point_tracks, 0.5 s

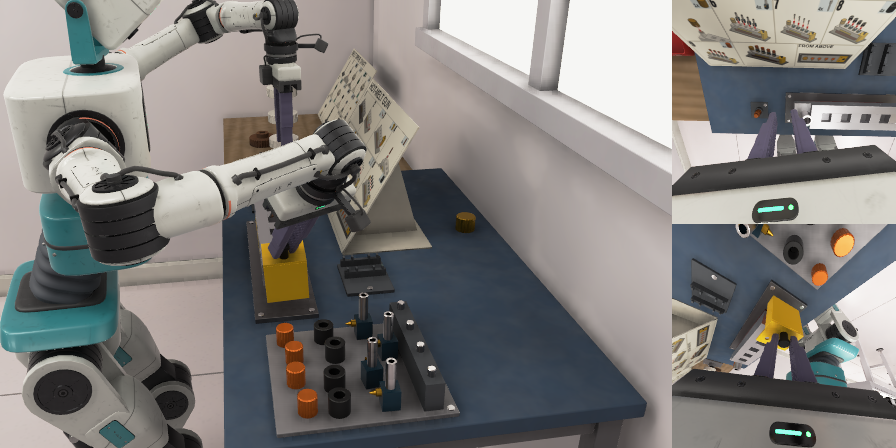R -86 37 1085, -34 54 77, -80 27 -54, 21. L -111 -185 1425, 0 90 43, 32 40 -86, 26. Base. Camera 627, -1 -90 -43
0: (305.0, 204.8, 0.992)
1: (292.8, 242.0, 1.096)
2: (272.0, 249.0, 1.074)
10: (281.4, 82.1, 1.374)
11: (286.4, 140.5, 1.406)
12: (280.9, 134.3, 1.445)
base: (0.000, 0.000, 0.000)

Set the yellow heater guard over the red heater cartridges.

0: (306.3, 198.4, 1.012)
1: (287.5, 242.7, 1.102)
2: (277.4, 245.3, 1.091)
